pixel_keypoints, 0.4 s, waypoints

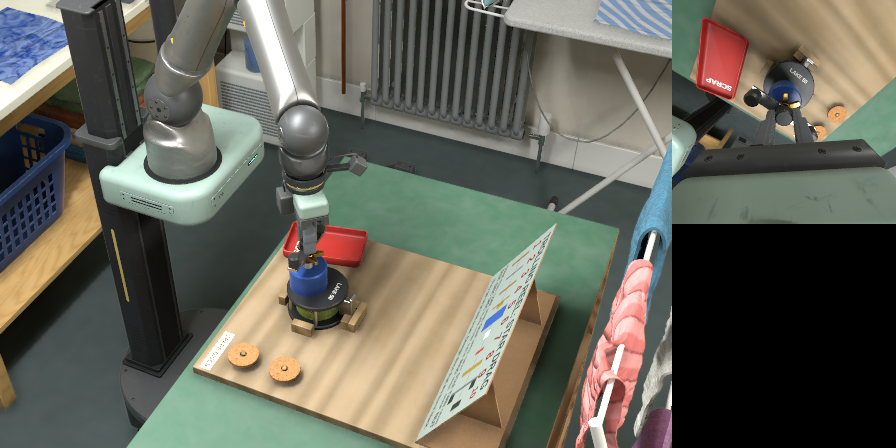R -48 28 1528, 1 76 65, 29 62 -73, 24. Camera 1190, -1 -76 -65

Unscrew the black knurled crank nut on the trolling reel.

R468439500465520492475526508
